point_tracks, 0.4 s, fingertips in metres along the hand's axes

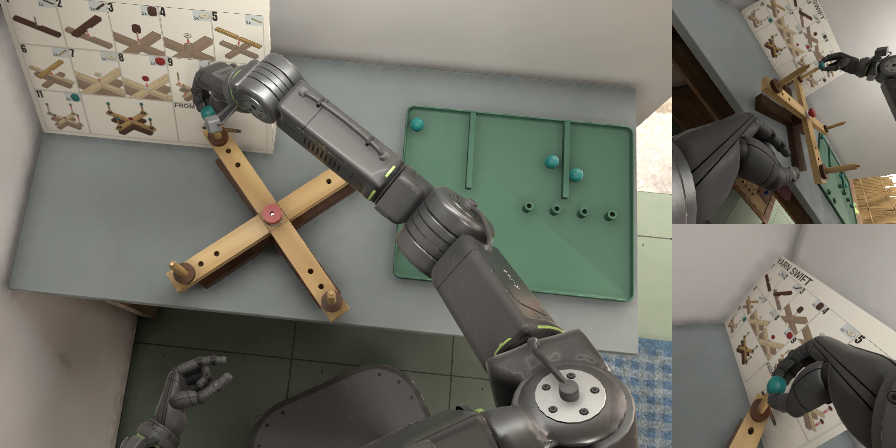R -197 -176 1028, -28 41 87, -56 -81 20, 16, tips 12 22 104, 21 51 105, 6 50 105, -9 36 47, -18 35 42. L -173 221 1000, 91 -40 9, 37 71 -61, 8, tips 12 -25 105, 13 -54 106, 6 -37 62, -8 -33 55, -18 -33 50. Base. Camera 1130, 0 -25 -97
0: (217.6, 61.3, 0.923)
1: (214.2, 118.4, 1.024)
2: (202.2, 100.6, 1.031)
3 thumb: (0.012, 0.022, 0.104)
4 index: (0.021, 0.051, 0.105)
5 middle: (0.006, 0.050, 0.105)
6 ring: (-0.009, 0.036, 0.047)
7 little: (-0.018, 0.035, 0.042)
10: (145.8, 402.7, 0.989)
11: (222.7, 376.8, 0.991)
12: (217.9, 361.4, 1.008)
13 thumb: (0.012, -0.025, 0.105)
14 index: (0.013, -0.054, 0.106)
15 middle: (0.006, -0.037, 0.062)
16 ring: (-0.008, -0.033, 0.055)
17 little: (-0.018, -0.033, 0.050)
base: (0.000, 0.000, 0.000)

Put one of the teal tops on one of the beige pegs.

0: (218.7, 63.7, 0.929)
1: (212.6, 116.5, 1.031)
2: (205.7, 106.2, 1.036)
3 thumb: (0.014, 0.034, 0.101)
4 index: (0.019, 0.042, 0.103)
5 middle: (0.006, 0.047, 0.104)
6 ring: (-0.009, 0.036, 0.046)
7 little: (-0.018, 0.034, 0.043)
10: (145.6, 402.7, 0.989)
11: (222.5, 376.9, 0.991)
12: (217.7, 361.4, 1.008)
14 index: (0.012, -0.054, 0.106)
16 ring: (-0.009, -0.033, 0.055)
